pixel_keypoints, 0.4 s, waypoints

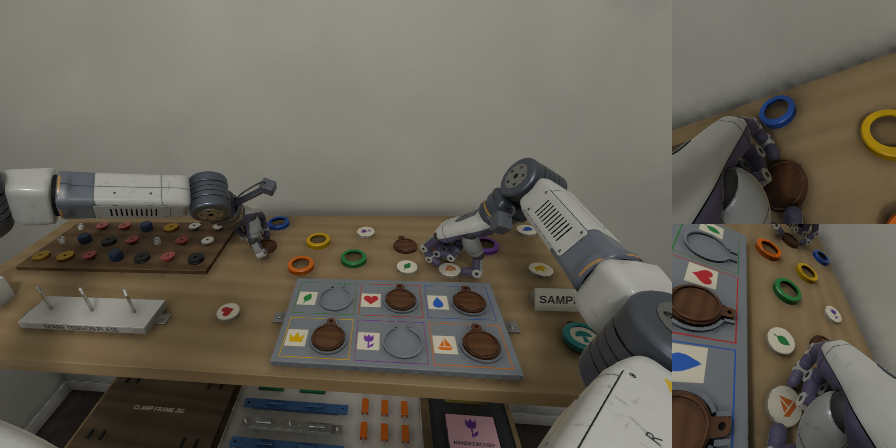R 223 93 706, 3 89 46, -81 -25 53, 24, tips 16 19 106, 16 74 107, 6 43 75, -10 40 66, -21 39 59. L -157 52 830, 32 80 50, 8 50 -86, 33, tips 16 -14 109, 16 -80 110, 6 -43 74, -10 -40 66, -21 -39 59. Base. Camera 458, -7 -86 -51

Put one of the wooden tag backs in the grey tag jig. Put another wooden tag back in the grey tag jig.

R620489501622575504603566499t500503500i500495500m500500500r501500500l500500499 L408468501430542505432525498t501495497i501505497m500500499r500500500l500500500 B500500500
